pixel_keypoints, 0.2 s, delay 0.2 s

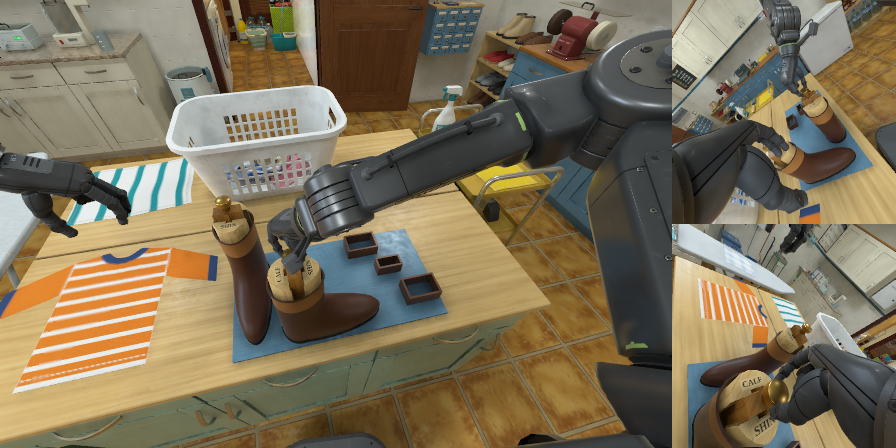R -80 53 481, 0 67 75, -78 -47 42, 13, tips 7 21 105, 20 56 106, 5 37 59, -8 35 53, -18 34 47. L -354 -1 399, 0 67 74, -89 34 -31, 52, tips 13 -7 105, 20 -72 105, 6 -72 105, -8 -34 55, -18 -33 50. Base. Head -6 48. Camera 716, 0 -67 -74

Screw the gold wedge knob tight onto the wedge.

R444471500t508498499i492504500m500500500r500500500l500500499 L193392500230511498289484502t500500500i500500500m500500500r500500500l500500500 B500500500 E500500
